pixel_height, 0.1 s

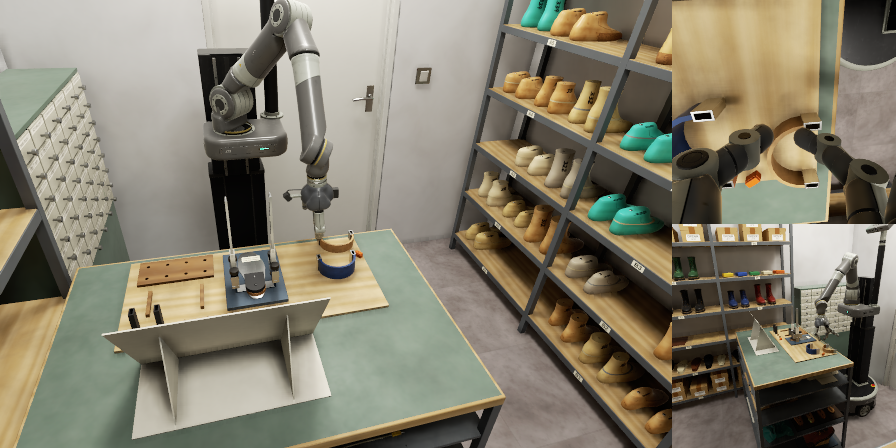R -28 764 1137, 3 100 6, -15 -6 99, 19, tips 0 -23 176, 30 123 159, 0 20 178, -30 125 157. Base. Camera 858, 2 55 84, 100 -4 0

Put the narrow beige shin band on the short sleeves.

R330233079499500503501t500500500i500503497m500500500r500501500 B500500500
